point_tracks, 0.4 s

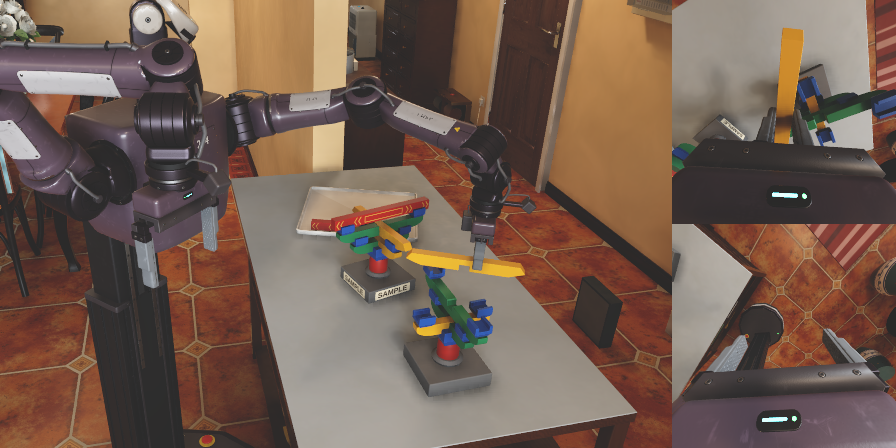R -220 50 935, -2 89 47, -53 39 -76, 110. L 312 81 1438, -3 89 46, -23 45 -87, 21. Base. Camera 977, 2 -89 -46
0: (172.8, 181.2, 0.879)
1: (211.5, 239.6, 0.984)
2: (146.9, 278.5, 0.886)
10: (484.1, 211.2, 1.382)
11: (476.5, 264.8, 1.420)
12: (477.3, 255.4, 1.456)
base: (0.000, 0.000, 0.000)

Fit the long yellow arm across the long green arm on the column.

0: (172.8, 181.2, 0.879)
1: (211.4, 239.7, 0.984)
2: (146.8, 278.5, 0.886)
10: (479.0, 221.5, 1.351)
11: (473.0, 273.5, 1.397)
12: (470.6, 268.5, 1.415)
